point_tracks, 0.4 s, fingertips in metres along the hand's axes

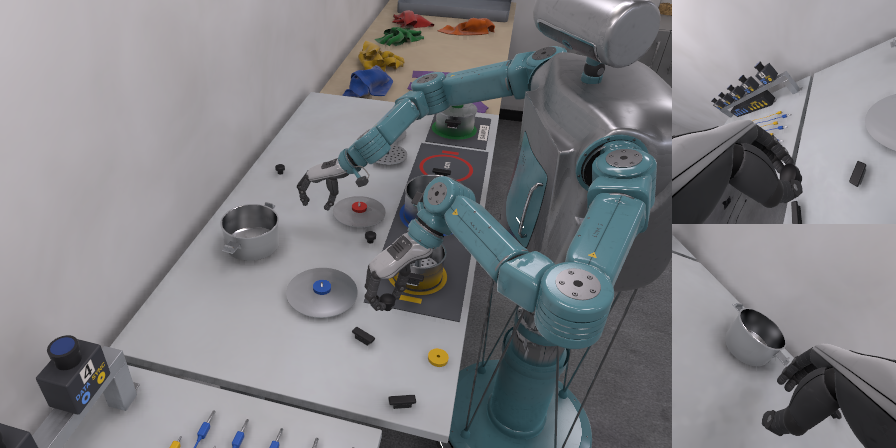R -50 -55 1501, -17 77 62, -96 -26 6, 41, tips 15 19 125, 21 75 126, 4 75 126. L 95 136 1084, 0 80 60, 88 -29 38, 22, tips 15 -28 124, 21 -64 126, 4 -65 126. Base. Camera 1796, 0 -80 -60
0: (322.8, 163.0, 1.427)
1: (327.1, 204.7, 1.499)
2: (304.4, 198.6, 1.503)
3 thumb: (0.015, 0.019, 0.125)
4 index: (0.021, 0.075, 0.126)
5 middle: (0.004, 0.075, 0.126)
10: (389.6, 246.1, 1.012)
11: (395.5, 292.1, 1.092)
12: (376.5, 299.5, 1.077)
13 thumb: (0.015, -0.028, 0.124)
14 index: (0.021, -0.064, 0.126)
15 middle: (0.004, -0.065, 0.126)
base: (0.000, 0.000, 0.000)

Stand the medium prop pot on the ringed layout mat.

0: (298.7, 170.0, 1.382)
1: (297.2, 211.6, 1.456)
2: (277.9, 205.1, 1.454)
3 thumb: (0.015, 0.023, 0.125)
4 index: (0.021, 0.070, 0.125)
5 middle: (0.004, 0.069, 0.125)
10: (389.7, 246.2, 1.012)
11: (392.2, 293.6, 1.090)
12: (380.1, 298.3, 1.080)
13 thumb: (0.016, -0.041, 0.121)
14 index: (0.020, -0.054, 0.123)
15 middle: (0.004, -0.061, 0.125)
